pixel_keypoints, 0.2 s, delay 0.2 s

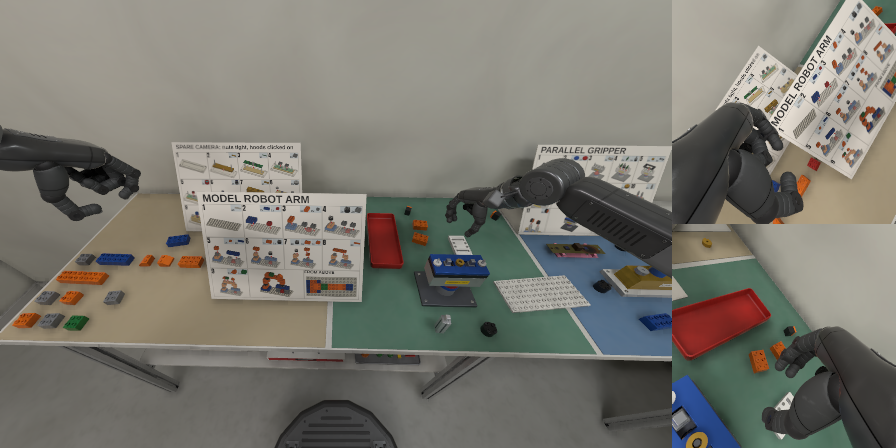R 327 1 627, -2 72 69, -38 -65 66, 43, tips 15 17 125, 24 74 125, 6 75 125, -10 40 66, -22 39 60. L -362 -29 389, 0 71 71, -51 61 -61, 15, tips 17 -26 107, 17 -68 108, 6 -43 74, -10 -40 66, -22 -39 59. Base. Head 0 45. Camera 1469, 0 -71 -71

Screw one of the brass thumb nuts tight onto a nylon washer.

R640441512628507515614487507t500504499i500497499m500498500r500500499l500500500 L218366499265482496291462503t500500500i500500500m500500500l500500500 B500500500 E500500
